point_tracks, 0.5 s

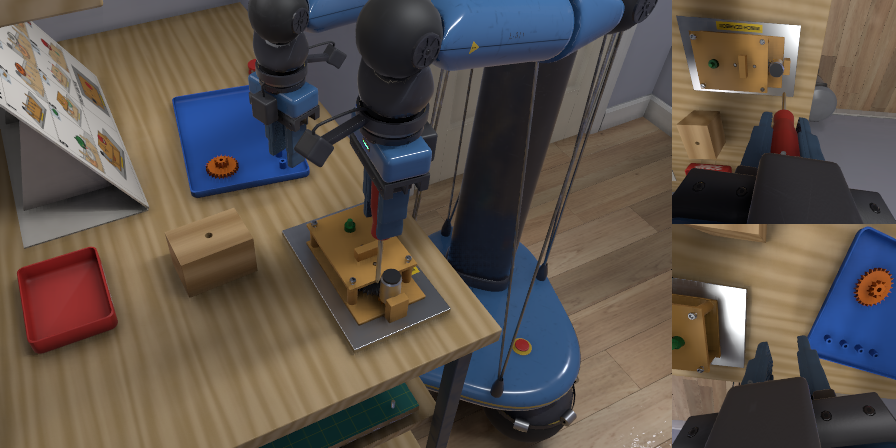R -74 -110 965, -1 69 72, -72 -50 48, 30. L 52 -9 717, -1 70 71, 34 67 -66, 27. Base. Camera 723, 0 -70 -72
0: (281.6, 81.5, 0.878)
1: (297.4, 157.3, 0.953)
2: (274.5, 142.3, 0.977)
10: (389.5, 128.3, 0.631)
11: (390.4, 229.2, 0.702)
12: (374.0, 201.4, 0.732)
base: (0.000, 0.000, 0.000)

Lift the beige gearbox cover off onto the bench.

0: (340.8, 130.1, 0.801)
1: (350.3, 210.6, 0.872)
2: (330.1, 189.6, 0.901)
10: (494.2, 175.3, 0.557)
11: (477.1, 273.1, 0.636)
12: (467.3, 258.5, 0.649)
